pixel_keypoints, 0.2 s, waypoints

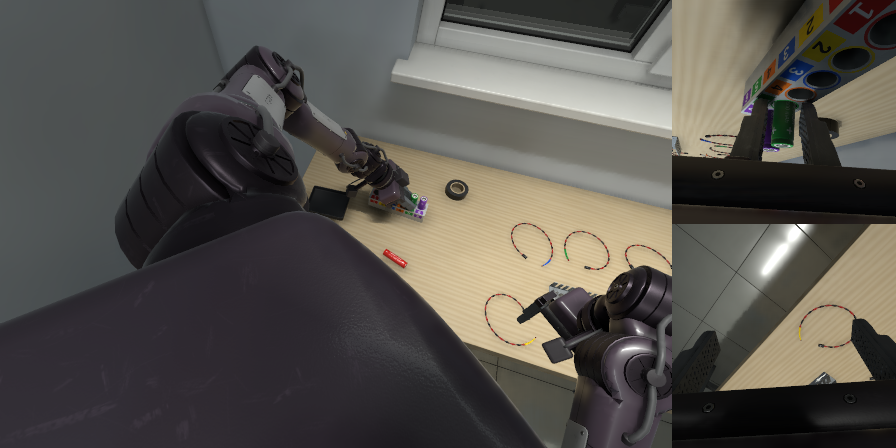R 337 198 547, 0 54 84, -44 -76 48, 110. L 196 -63 943, 65 40 65, -2 -84 54, 26. Camera 813, 0 -54 -84

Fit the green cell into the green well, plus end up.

R763655500747750500685633500 L547431501571451503573476498
